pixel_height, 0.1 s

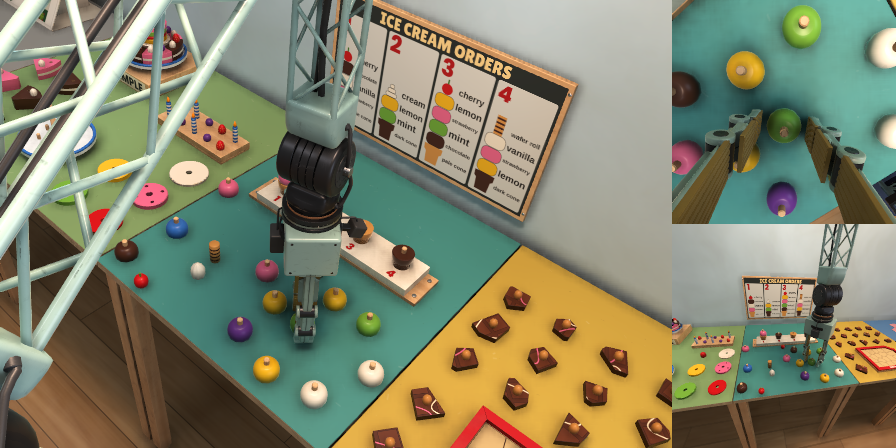R 19 852 690, 0 100 0, 8 0 -100, 59. Camera 883, 6 67 74, 100 -9 0

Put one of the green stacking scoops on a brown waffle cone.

R302316028500500500500
